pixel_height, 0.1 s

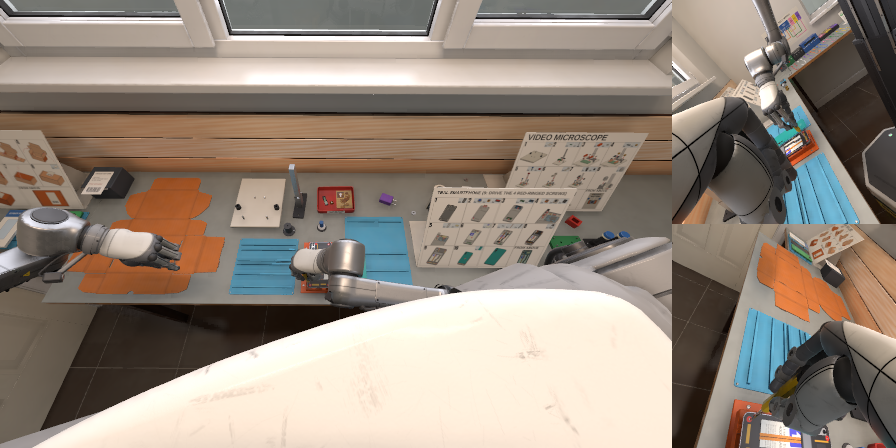R -85 716 232, -2 100 0, -94 -2 35, 4, tips 17 42 133, 26 62 135, 7 63 135, -11 36 73. L -408 596 219, 30 95 0, -95 30 0, 0, tips 23 -48 87, 19 -50 134, 6 -47 80, -11 -44 71. Base. Head -18 60. Camera 837, 0 87 50, 100 0 0

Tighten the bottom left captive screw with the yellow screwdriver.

R306275121498444501496t503518493i498490497m499490495r500500500 L174265240t500500500i499499500m500500500r500500500 B500500500 E501500
